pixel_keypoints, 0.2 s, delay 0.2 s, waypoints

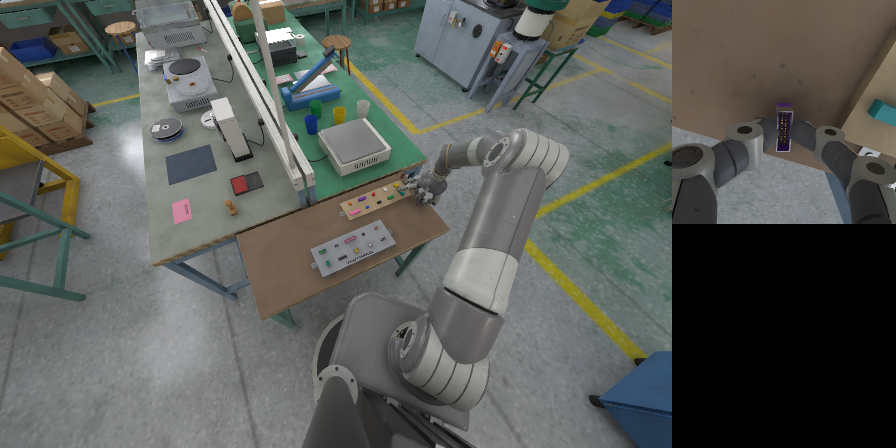R 396 -113 1039, -5 45 89, -71 -64 29, 7, tips 0 -16 176, 30 109 170, 0 14 178, -30 109 169. Base. Head 20 60. Camera 884, 0 -50 -87

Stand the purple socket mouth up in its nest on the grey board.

R585445453576470460573468456t500508497i500491504m500487495r500489506 B500500500
